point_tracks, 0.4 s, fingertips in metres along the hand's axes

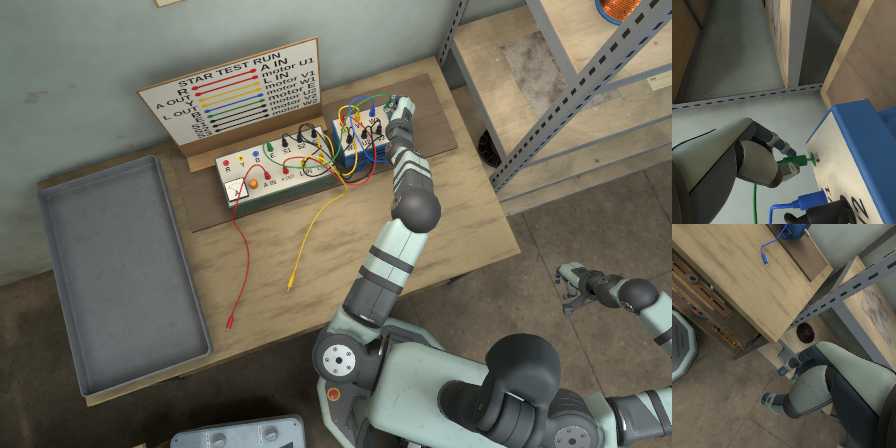R 554 157 1294, 7 54 84, -22 -81 54, 17, tips 13 18 104, 13 60 105, 5 36 63, -8 34 56. L 142 -308 1377, -45 -42 79, -66 75 3, 0, tips 10 -29 104, 16 -46 106, 6 -38 53, -9 -36 47. Base. Camera 2268, 0 -24 -97
0: (576.4, 264.3, 1.194)
1: (564.5, 294.0, 1.284)
2: (557.6, 280.6, 1.305)
3 thumb: (0.013, 0.018, 0.104)
4 index: (0.013, 0.060, 0.105)
5 middle: (0.005, 0.036, 0.063)
6 ring: (-0.008, 0.034, 0.056)
10: (415.7, 117.0, 1.283)
11: (386.9, 107.8, 1.378)
12: (392.1, 101.9, 1.377)
13 thumb: (0.010, -0.029, 0.104)
14 index: (0.016, -0.046, 0.106)
15 middle: (0.006, -0.038, 0.053)
16 ring: (-0.009, -0.036, 0.047)
base: (0.000, 0.000, 0.000)

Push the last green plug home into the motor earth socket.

0: (576.2, 264.1, 1.194)
1: (564.5, 293.9, 1.285)
2: (557.6, 280.5, 1.305)
4 index: (0.012, 0.060, 0.105)
5 middle: (0.006, 0.036, 0.063)
6 ring: (-0.008, 0.033, 0.056)
10: (414.6, 119.1, 1.286)
11: (386.0, 109.9, 1.381)
12: (391.0, 104.1, 1.381)
13 thumb: (0.015, -0.048, 0.097)
14 index: (0.018, -0.025, 0.096)
16 ring: (-0.008, -0.036, 0.047)
